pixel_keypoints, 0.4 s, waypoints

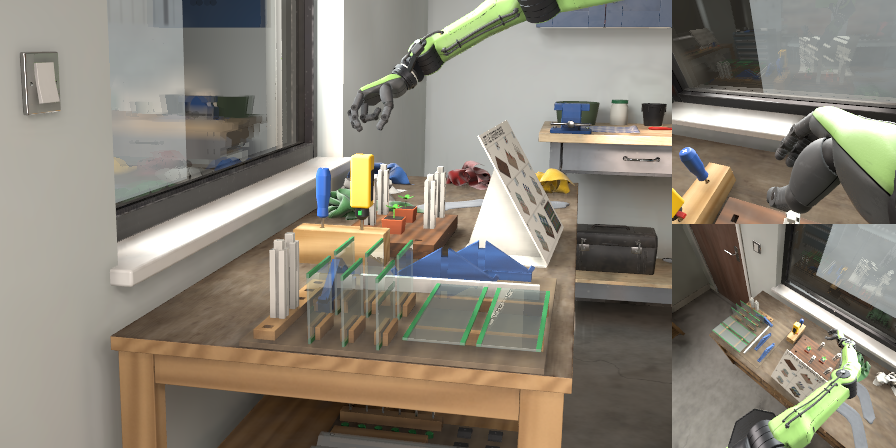R 76 -227 2104, -16 91 -39, -96 -5 27, 34, tips 15 23 124, 24 71 126, 6 71 125, -10 40 66. Base. Camera 451, 0 -98 -19

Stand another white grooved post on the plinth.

R539284498543350498520350498t500501500i500500500m500499500r500500499 B572503551
